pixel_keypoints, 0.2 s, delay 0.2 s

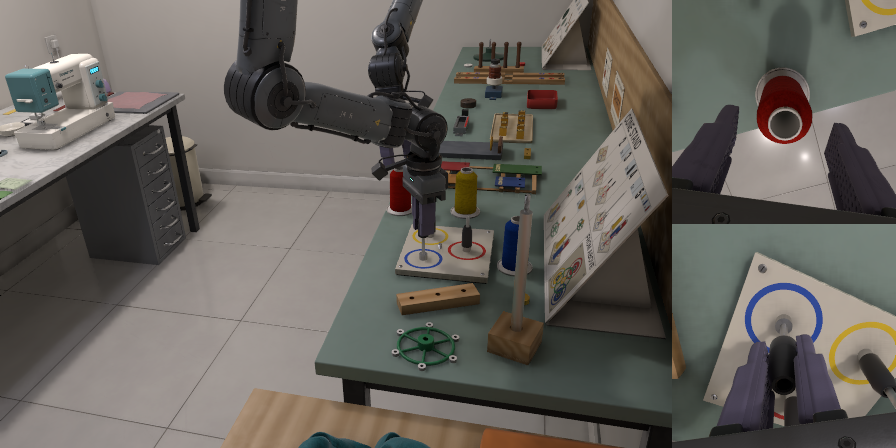R 177 4 1242, 6 88 47, -31 -43 85, 20. L 150 -156 1456, 17 91 37, -68 39 -63, 66. Base. Camera 688, -7 -88 -47

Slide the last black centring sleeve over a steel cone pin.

R586448516590533517583521513 L555327500 B500500500
